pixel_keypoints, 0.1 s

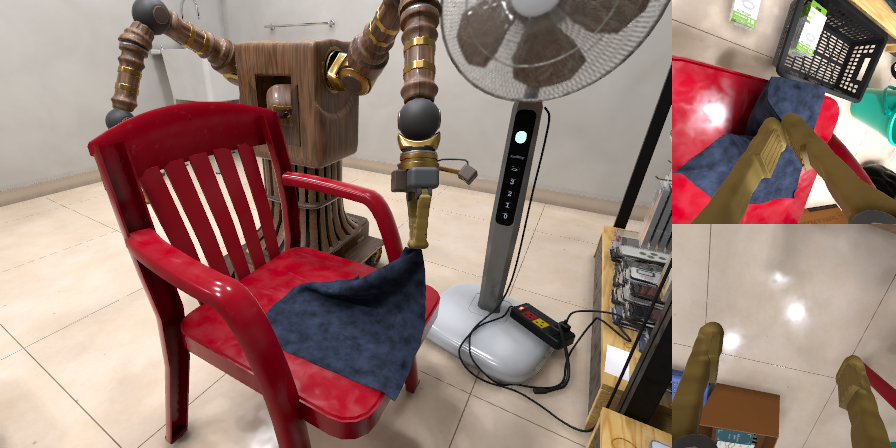R -577 -84 1066, 0 91 42, 83 23 -50, 100. L 141 30 627, -1 100 0, 4 0 -100, 0. Camera 826, 0 -91 -42

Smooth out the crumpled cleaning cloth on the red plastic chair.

R294396500293450500315462500 L587436466590543448586544450
